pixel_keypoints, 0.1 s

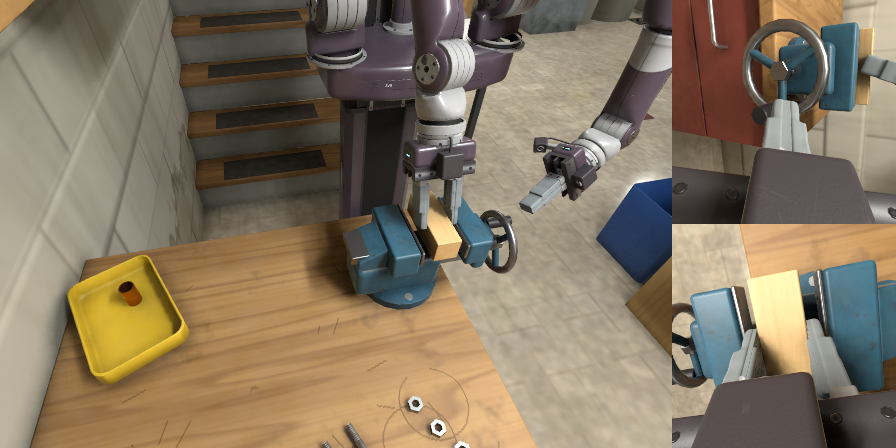R 159 -12 614, 7 90 44, -98 15 -16, 39. L 364 -36 719, -76 65 -8, -51 -66 -55, 0. Camera 581, 0 -70 -71

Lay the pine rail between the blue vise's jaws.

R598394525610498521581505524 L737409500691464500693475500
